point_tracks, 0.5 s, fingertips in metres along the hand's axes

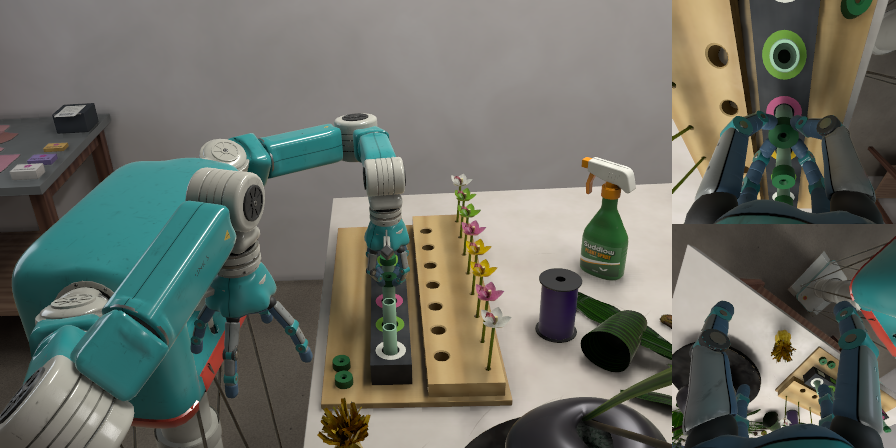R -109 160 899, 7 88 48, 20 -48 85, 126, tips 0 -73 123, 72 0 123, 0 72 123, -72 0 123. L 102 102 1378, 7 88 47, -74 37 -57, 26, tips 0 18 123, 19 0 123, 0 -21 123, -20 0 122. Base. Camera 869, -7 -88 -47
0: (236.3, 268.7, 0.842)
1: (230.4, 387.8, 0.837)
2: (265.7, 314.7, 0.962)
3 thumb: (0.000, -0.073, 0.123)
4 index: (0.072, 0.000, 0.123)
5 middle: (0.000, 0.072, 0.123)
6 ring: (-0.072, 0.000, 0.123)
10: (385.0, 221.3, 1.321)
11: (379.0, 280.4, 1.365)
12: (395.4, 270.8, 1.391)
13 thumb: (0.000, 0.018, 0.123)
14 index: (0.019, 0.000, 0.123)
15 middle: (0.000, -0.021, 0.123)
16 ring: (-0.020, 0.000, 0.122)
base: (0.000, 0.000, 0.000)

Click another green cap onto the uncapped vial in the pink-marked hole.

0: (235.8, 268.7, 0.842)
1: (230.0, 387.7, 0.837)
2: (265.3, 314.7, 0.962)
10: (385.0, 229.7, 1.329)
11: (381.7, 286.5, 1.377)
12: (392.7, 279.9, 1.395)
13 thumb: (0.000, -0.007, 0.107)
14 index: (-0.015, 0.000, 0.099)
15 middle: (0.000, 0.014, 0.099)
16 ring: (0.012, 0.000, 0.101)
